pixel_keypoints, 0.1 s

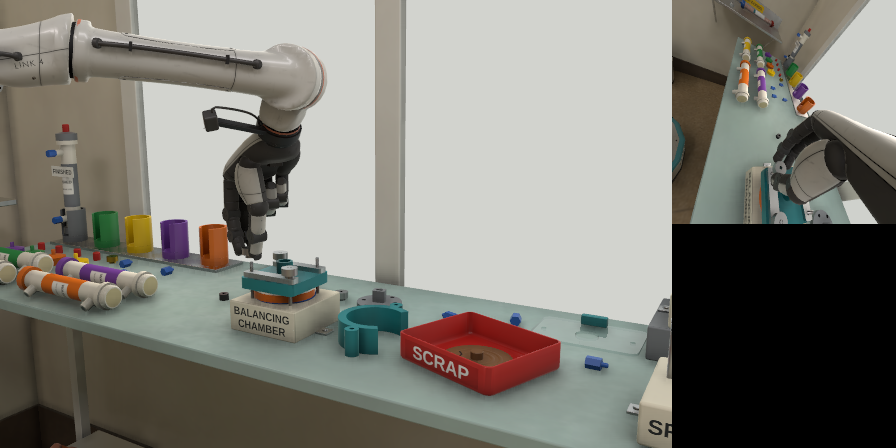R -137 32 1081, 1 98 19, -45 -17 88, 15, tips 21 46 176, 34 83 178, 9 83 178, -14 61 79, -31 59 72. Camera 375, -1 -98 -19

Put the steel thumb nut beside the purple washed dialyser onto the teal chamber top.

R412420501417533507412530495t501510497i499494498m499496498r500500500l501500500
